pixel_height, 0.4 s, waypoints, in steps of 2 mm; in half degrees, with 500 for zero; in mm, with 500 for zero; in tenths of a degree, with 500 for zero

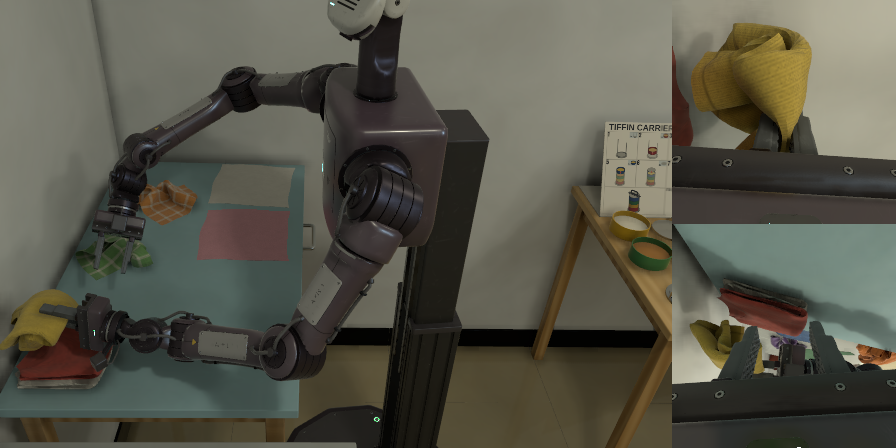R -478 898 1094, -10 67 -73, 95 29 14, 48. L -539 866 903, -98 -13 12, 13 -99 -1, 9. Base. Camera 1868, 2 57 82, 100 -4 0

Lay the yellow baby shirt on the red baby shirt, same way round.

R109265485 L047319491500500491496
